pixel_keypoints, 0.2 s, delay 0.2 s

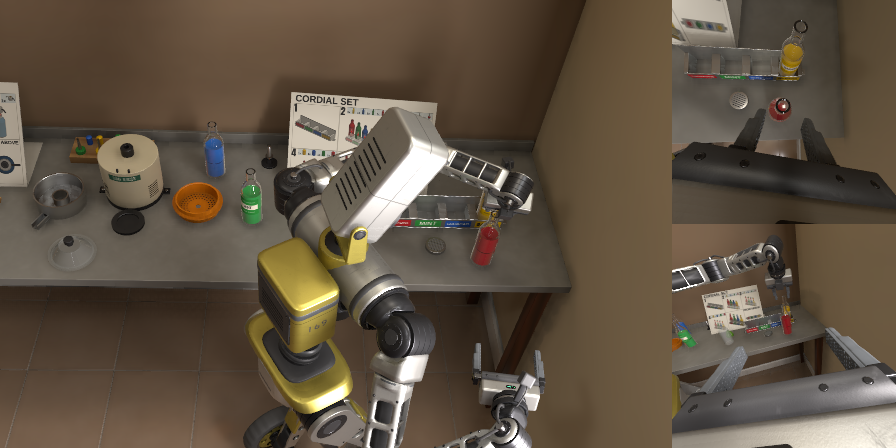R 354 269 1519, 15 -62 77, 99 10 -11, 110. L 420 -38 1873, 4 21 98, 98 18 -8, 50. Base. Camera 1588, 6 -66 -75

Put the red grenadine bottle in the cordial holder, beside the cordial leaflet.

R671761500 L666470527 B500500500
